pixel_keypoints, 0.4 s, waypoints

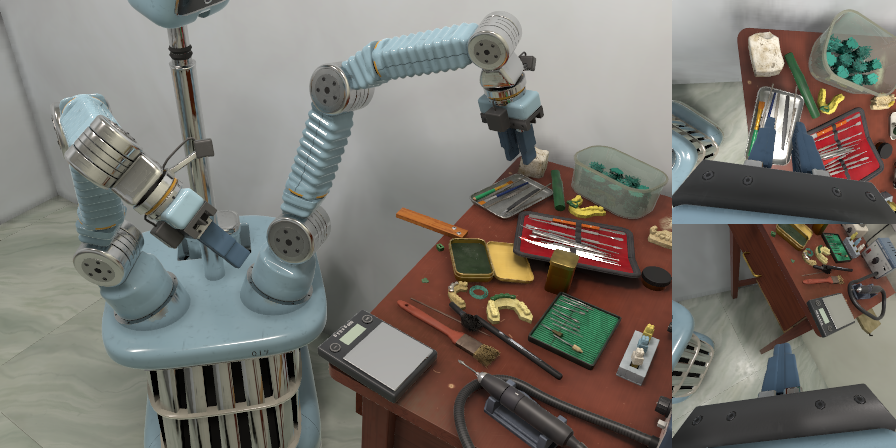R -140 44 884, 69 60 40, 48 3 -88, 0. L 331 -127 1126, 35 74 57, 63 27 -73, 25. Camera 1506, -1 -81 -58

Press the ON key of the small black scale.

R397479518474535493475540491 L694319475724408469709395475
